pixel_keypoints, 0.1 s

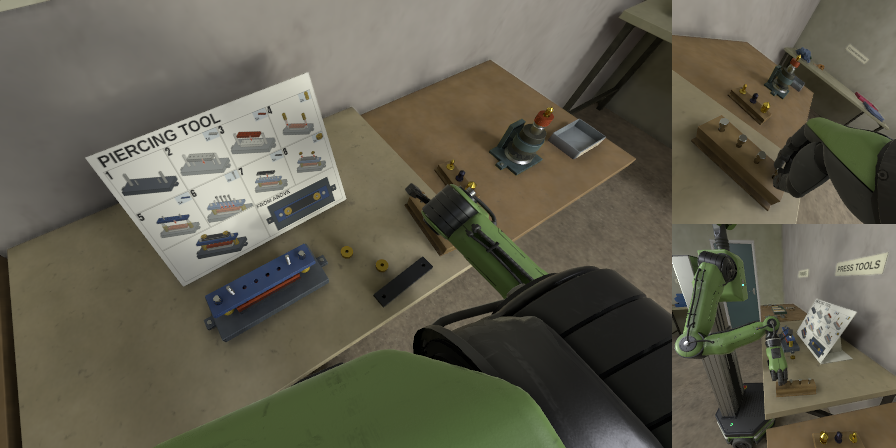R 263 19 708, 0 51 86, 84 -47 28, 5, tips 15 36 124, 24 58 126, 7 54 126, -10 41 62. Base. Camera 680, 0 -51 -86

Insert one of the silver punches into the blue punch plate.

R635462489612511492618505489t500504499i499497499m500499499r500500501
